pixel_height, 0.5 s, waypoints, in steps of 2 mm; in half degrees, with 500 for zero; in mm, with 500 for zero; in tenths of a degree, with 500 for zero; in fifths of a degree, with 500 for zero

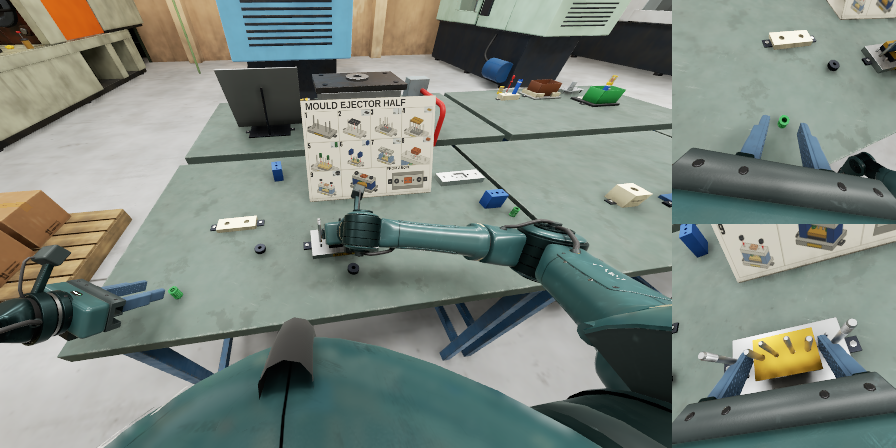R 21 438 400, -11 74 66, 99 1 15, 91. L -375 411 217, 26 71 65, 93 -1 -36, 40. Base. Head -9 46. Camera 1343, 0 71 70, 100 0 0

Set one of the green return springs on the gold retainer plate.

R356220482500500500500 L170288447501501500488 B500500500
